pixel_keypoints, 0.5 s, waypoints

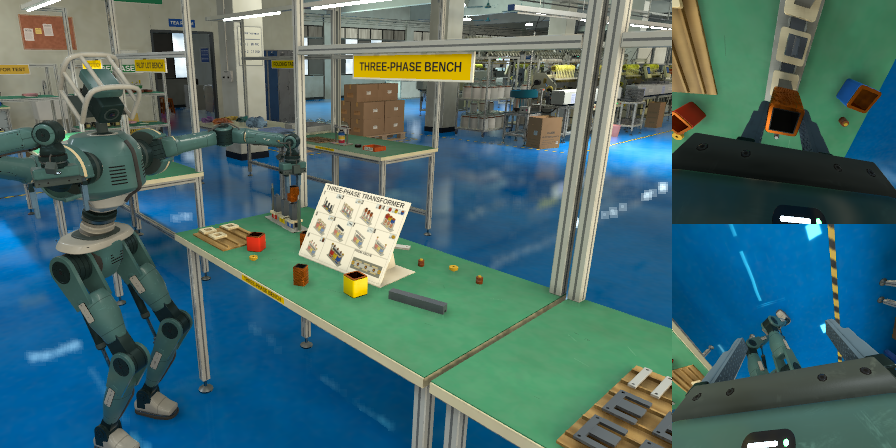R -750 -39 1394, 0 95 31, -80 19 -57, 110. L -187 -151 2216, 0 95 31, 84 -16 51, 41. Base. Camera 1506, 0 -95 -30

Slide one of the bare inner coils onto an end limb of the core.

R220413500 L456426508461466507452468510 B500500500
